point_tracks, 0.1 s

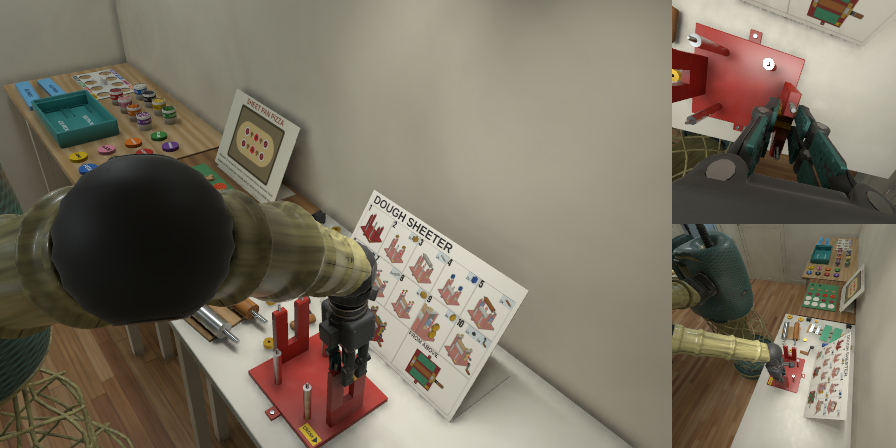R 21 251 959, 1 80 60, 62 47 -63, 23. Base. Camera 913, 3 -82 -58
0: (347.0, 318.0, 0.887)
1: (339.2, 357.2, 0.973)
2: (354.4, 372.5, 0.946)
base: (0.000, 0.000, 0.000)

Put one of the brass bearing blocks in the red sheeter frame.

0: (345.8, 332.5, 0.906)
1: (340.4, 372.0, 0.988)
2: (350.8, 382.6, 0.969)
